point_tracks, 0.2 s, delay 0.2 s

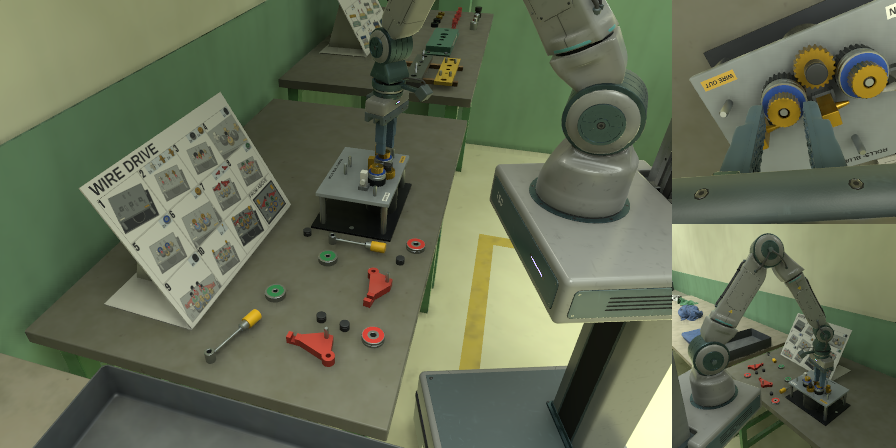R 110 -177 1151, 1 81 58, -56 48 -67, 29. Base. Camera 677, -1 -81 -58
0: (387.0, 92.9, 1.081)
1: (389.4, 140.1, 1.168)
2: (378.7, 148.4, 1.135)
base: (0.000, 0.000, 0.000)

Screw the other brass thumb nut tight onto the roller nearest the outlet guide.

0: (387.0, 93.0, 1.082)
1: (379.6, 139.6, 1.170)
2: (388.7, 149.0, 1.133)
